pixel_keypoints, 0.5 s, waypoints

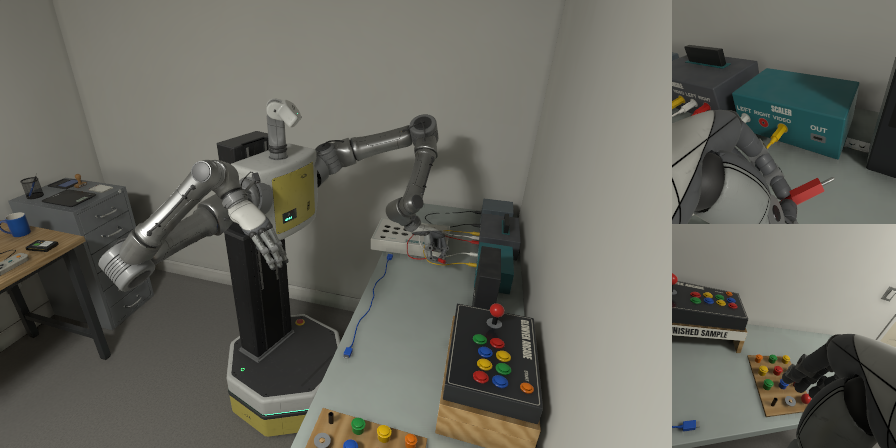R -169 73 1093, 26 84 48, 55 28 -79, 104, tips 9 -10 133, 25 112 135, 7 113 135, -11 113 131. L 368 130 1516, 19 98 -1, -91 18 -37, 0, tips 18 -41 122, 19 -59 123, 7 -49 68, -11 -47 60. Base. Camera 904, -1 -88 -47

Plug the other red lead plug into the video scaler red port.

R418482500425529500445552500t500500500 L603498517612544523615541527t500496498i501504498m500500501r500500500 B500500500
